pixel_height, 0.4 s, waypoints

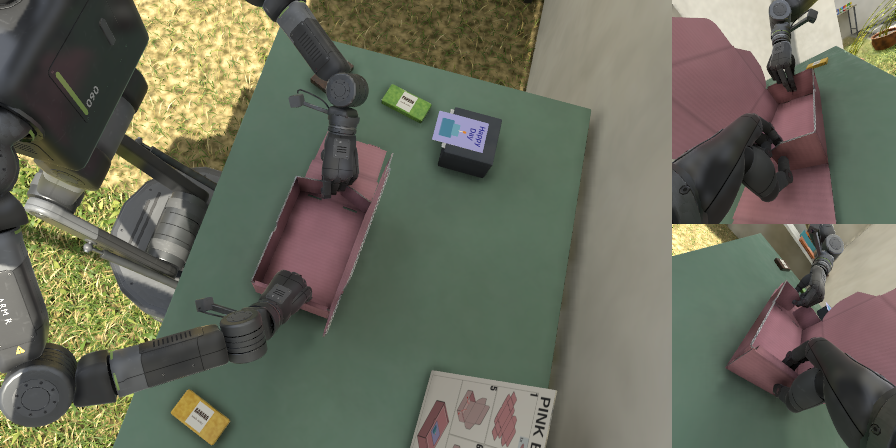R -56 1105 223, 18 98 1, 41 -8 91, 3, tips 16 35 123, 24 53 124, 9 54 123, -11 43 56, -22 41 51. L 10 1112 463, -18 94 -29, -5 28 96, 0, tips 16 -36 106, 18 -56 109, 6 -47 62, -10 -43 57, -23 -41 50. Base. Camera 1153, 3 94 33, 100 -3 0

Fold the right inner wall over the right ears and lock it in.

R289296045500500501497t503529487i497490496m496487492r500500500l500500500 L318190026504502508499t500500500i501500500m500502502r500501500l500500501 B500500500
